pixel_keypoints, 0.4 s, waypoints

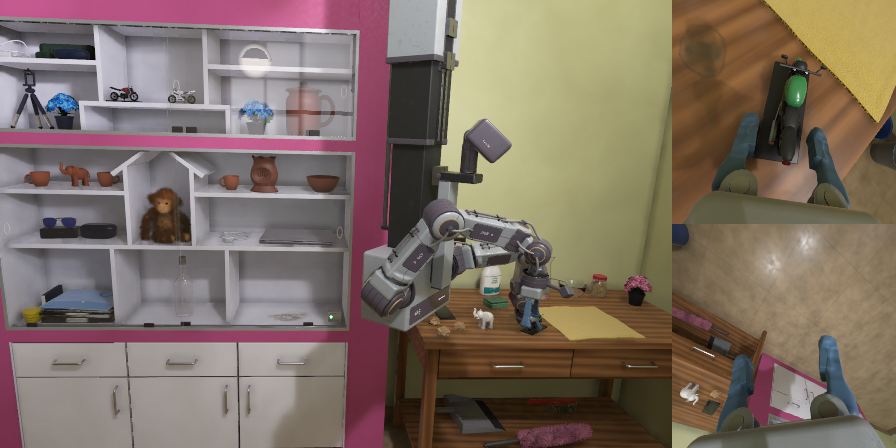R 508 245 1210, -3 98 21, -61 15 -78, 72. L 784 404 1866, 49 67 55, 63 17 -76, 54. Base. Camera 790, 3 -98 -21

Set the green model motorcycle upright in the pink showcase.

R697573500 L690617510704650510687641509 B500500500
